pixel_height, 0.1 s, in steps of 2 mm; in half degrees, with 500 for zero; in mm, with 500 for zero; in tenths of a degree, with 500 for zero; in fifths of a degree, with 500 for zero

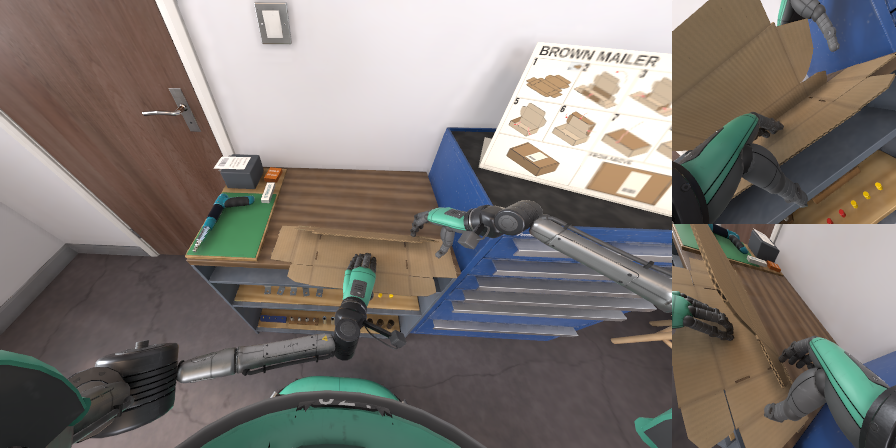R 243 490 359, -10 99 2, -54 -7 84, 70, tips 15 2 125, 25 84 127, 4 91 125, -12 92 122, -28 93 108. L 90 590 298, 19 83 52, -20 55 -81, 96, tips 15 12 123, 21 -106 124, 4 -107 125, -13 -107 122, -28 -104 102. Base. Head 3 45. Camera 1350, 0 76 65, 100 0 0

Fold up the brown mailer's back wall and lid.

R429237437497510501501t500499500i498503499m500500500r500500500l500501500 L365282372493499501493t500500501i500499500m500532500r500500500 B500500500
